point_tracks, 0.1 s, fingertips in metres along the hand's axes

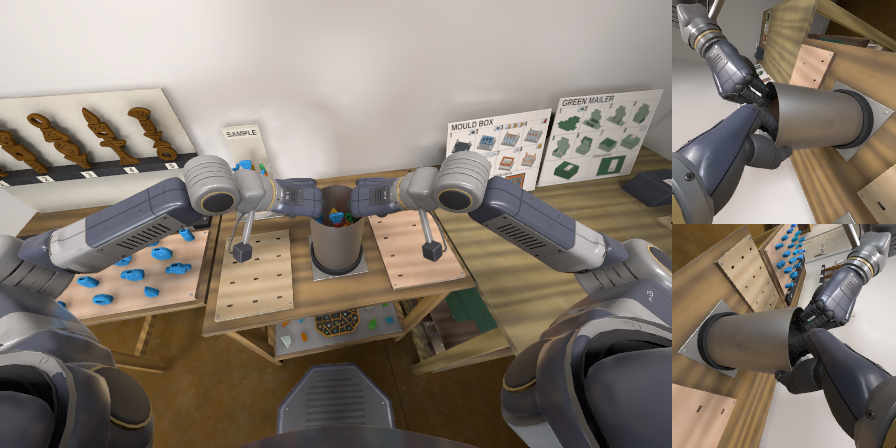R 67 -31 530, 0 6 100, -100 2 0, 0, tips 15 40 124, 22 53 125, 6 53 125, -10 43 56, -22 42 51. L -63 -31 533, 2 6 100, -100 2 2, 0, tips 14 -41 124, 22 -52 125, 6 -54 125, -10 -43 56, -22 -42 51. Base. Head -3 52. Camera 594, 0 -62 -79
0: (371.5, 202.2, 0.410)
1: (367.7, 209.6, 0.530)
2: (359.3, 209.8, 0.530)
3 thumb: (0.015, 0.040, 0.124)
4 index: (0.022, 0.053, 0.125)
5 middle: (0.006, 0.053, 0.125)
6 ring: (-0.010, 0.043, 0.056)
7 little: (-0.022, 0.042, 0.051)
10: (299.3, 202.4, 0.413)
11: (304.1, 210.2, 0.533)
12: (312.5, 210.0, 0.533)
13 thumb: (0.014, -0.041, 0.124)
14 index: (0.022, -0.052, 0.125)
15 middle: (0.006, -0.054, 0.125)
16 ring: (-0.010, -0.043, 0.056)
17 little: (-0.022, -0.042, 0.051)
base: (0.000, 0.000, 0.000)
head: (-0.052, 0.901)

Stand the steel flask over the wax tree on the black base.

0: (371.0, 204.7, 0.416)
1: (367.4, 211.5, 0.536)
2: (359.0, 211.6, 0.536)
3 thumb: (0.017, 0.070, 0.109)
4 index: (0.020, 0.037, 0.118)
5 middle: (0.004, 0.037, 0.116)
7 little: (-0.021, 0.041, 0.052)
10: (299.4, 204.8, 0.418)
11: (303.9, 211.9, 0.538)
12: (312.4, 211.7, 0.538)
13 thumb: (0.019, -0.071, 0.108)
14 index: (0.020, -0.036, 0.118)
15 middle: (0.004, -0.037, 0.114)
17 little: (-0.021, -0.041, 0.051)
